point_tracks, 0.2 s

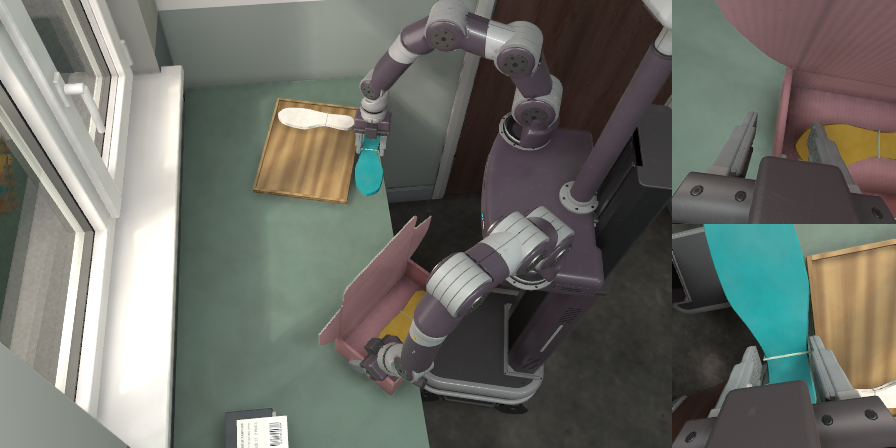R 97 -211 1772, -1 64 77, -99 -12 8, 55. L 68 306 1479, -40 13 91, 67 -64 38, 57. Base. Camera 1541, 0 -52 -85
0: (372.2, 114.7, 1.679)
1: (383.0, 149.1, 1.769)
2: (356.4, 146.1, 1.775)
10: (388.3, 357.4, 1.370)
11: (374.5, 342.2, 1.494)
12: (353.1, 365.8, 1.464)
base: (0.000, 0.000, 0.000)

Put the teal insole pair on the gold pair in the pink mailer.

0: (372.1, 114.7, 1.679)
1: (381.1, 148.9, 1.769)
2: (358.2, 146.3, 1.774)
10: (388.3, 360.1, 1.383)
11: (374.1, 345.3, 1.506)
12: (353.7, 367.8, 1.478)
